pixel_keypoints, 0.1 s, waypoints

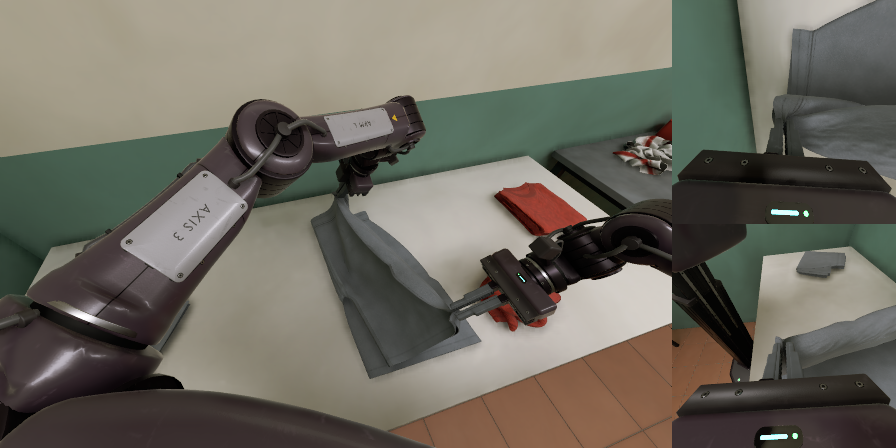R 219 151 448, -81 52 26, -26 -73 64, 6. L 15 -89 716, -35 41 84, 25 91 -34, 3. Base. Head 14 49. Camera 644, 0 -66 -75

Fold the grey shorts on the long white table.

R684584491621644488610618496 L516417495499457498498450494 B508489500 E497500
